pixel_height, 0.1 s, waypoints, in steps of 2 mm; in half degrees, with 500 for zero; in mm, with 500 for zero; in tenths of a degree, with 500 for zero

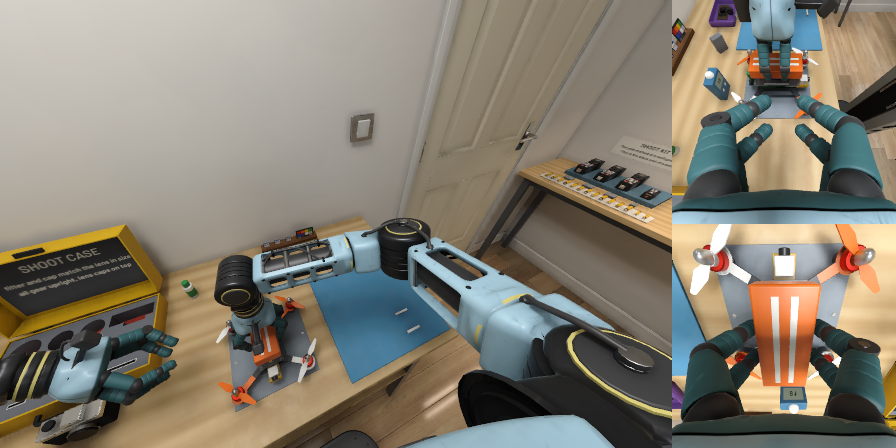R -174 556 227, 0 100 0, -91 0 -41, 50, tips 19 -32 130, 19 34 131, -19 33 131, -19 -33 131. L -318 467 143, 72 62 32, 41 0 -91, 26, tips 19 21 131, 19 -21 131, -19 -21 131, -19 21 131. Base. Camera 1456, 0 67 75, 100 0 0

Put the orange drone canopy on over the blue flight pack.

R262332450501501500484t500516497i500473493m500474493r500525493 L164358494501500500499t500500500i500500500m500499500r500501500 B501500500
